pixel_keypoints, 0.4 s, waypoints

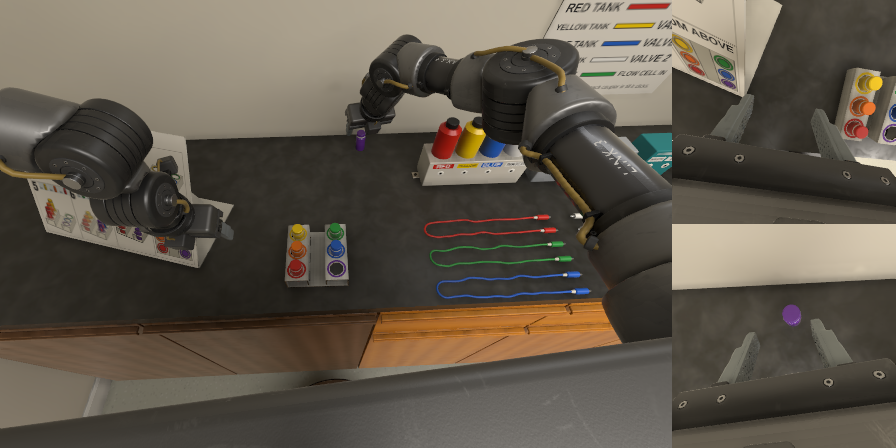R 71 -263 825, -13 6 99, 97 -20 14, 62. L -248 18 582, 1 24 97, 100 2 -2, 70. Base. Head -7 56. Camera 640, 0 -56 -83

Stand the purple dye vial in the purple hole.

R535326539511356535539351533 L339489500395513500350512500 B500500500
